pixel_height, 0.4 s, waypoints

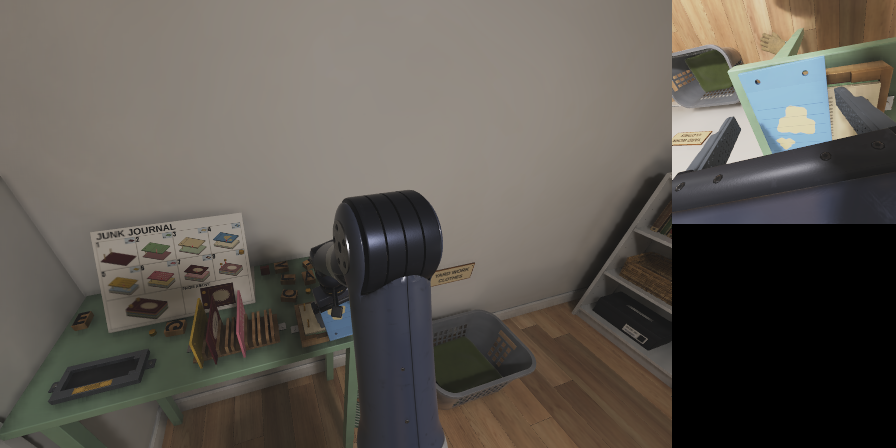R 16 606 504, 15 98 12, -92 19 -36, 110. Base. Camera 696, 0 53 85, 100 0 0

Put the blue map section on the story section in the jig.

R342312078488507518500 B500500500
